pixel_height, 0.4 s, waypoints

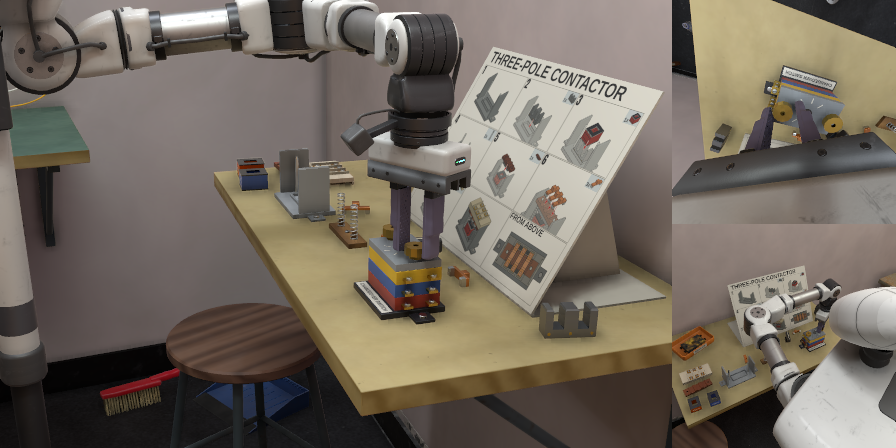R 91 340 926, 0 100 -1, -73 1 69, 32. Base. Camera 424, 0 32 95, 100 0 0

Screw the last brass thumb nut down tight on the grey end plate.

R415242084500394501500 B500500500
